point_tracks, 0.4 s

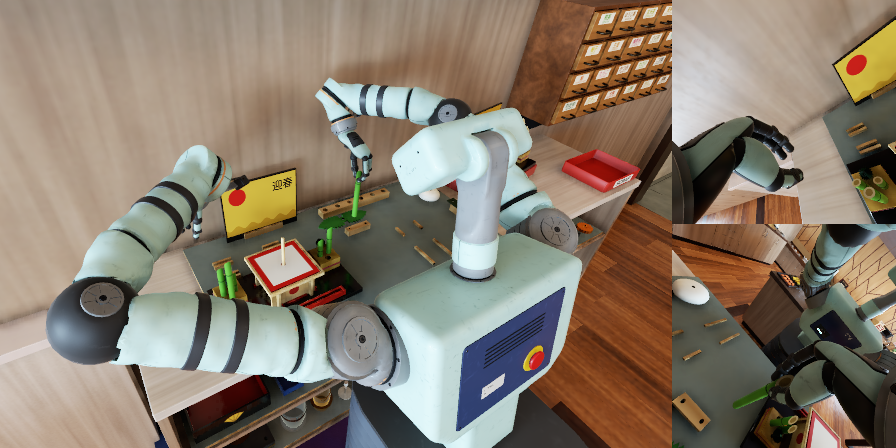R 58 -124 1044, -4 78 62, 60 51 -61, 6, tips 13 30 104, 20 48 105, 5 49 105. L -292 12 816, -5 78 62, 79 41 -45, 22, tips 13 -22 105, 20 -57 105, 5 -57 105. Base. Camera 1584, 5 -78 -62
0: (361.3, 131.3, 0.970)
1: (354.6, 172.4, 1.052)
2: (361.0, 176.8, 1.036)
3: (0.013, 0.030, 0.104)
4: (0.020, 0.048, 0.105)
5: (0.005, 0.049, 0.105)
10: (177.8, 177.8, 0.742)
11: (195.6, 233.4, 0.807)
12: (182.3, 224.6, 0.826)
13: (0.013, -0.022, 0.105)
14: (0.020, -0.057, 0.105)
15: (0.005, -0.057, 0.105)
base: (0.000, 0.000, 0.000)

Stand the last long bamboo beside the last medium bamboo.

0: (354.2, 146.4, 0.910)
1: (347.7, 189.9, 0.989)
2: (355.2, 192.1, 0.982)
3: (0.014, 0.042, 0.100)
4: (0.019, 0.042, 0.103)
5: (0.005, 0.043, 0.103)
10: (177.9, 177.7, 0.741)
11: (195.6, 233.3, 0.806)
12: (182.5, 224.6, 0.825)
